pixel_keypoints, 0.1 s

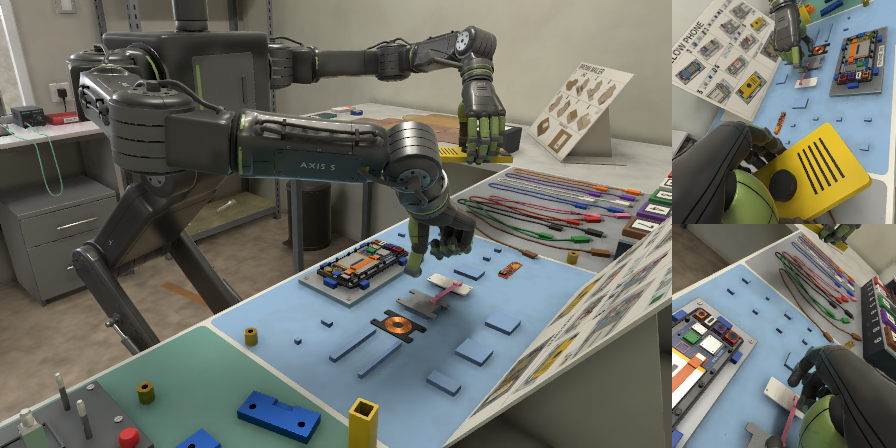R 138 65 707, -2 91 41, 64 -30 70, 35, tips 15 12 111, 16 81 112, 6 43 74, -10 40 66, -21 39 60. L 266 -146 947, -4 92 40, -1 -40 92, 67, tips 15 -7 124, 21 -90 125, 4 -90 125, -12 -90 121, -27 -85 109. Base. Camera 388, 1 -92 -40

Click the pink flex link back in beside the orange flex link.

R616468492598590491615569492t500499500i500500500m500500500r500500500l500500500 L639299500625385493635398508t505438476i499537494m500521497r500510500 B500500500
